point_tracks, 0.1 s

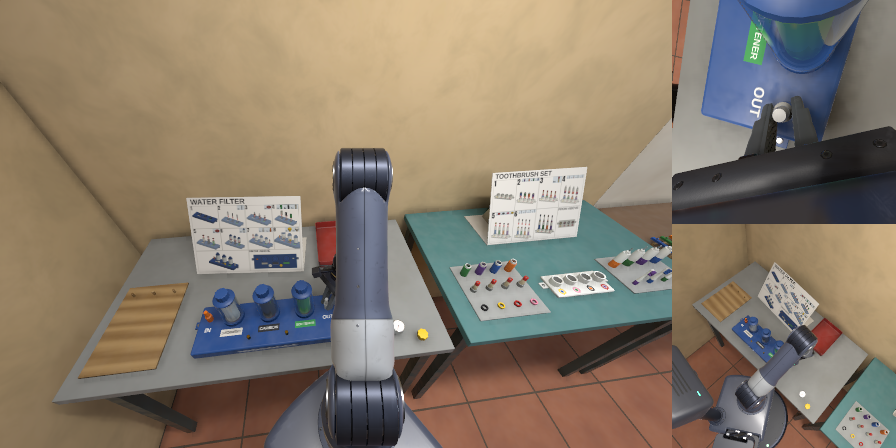R -29 265 816, -33 84 43, -60 -53 60, 19. Base. Camera 790, 0 -74 -67
0: (338.2, 275.2, 0.765)
1: (329.7, 306.5, 0.804)
2: (323.0, 298.1, 0.828)
base: (0.000, 0.000, 0.000)

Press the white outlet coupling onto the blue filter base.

0: (338.1, 275.1, 0.765)
1: (328.0, 304.5, 0.809)
2: (324.5, 300.1, 0.822)
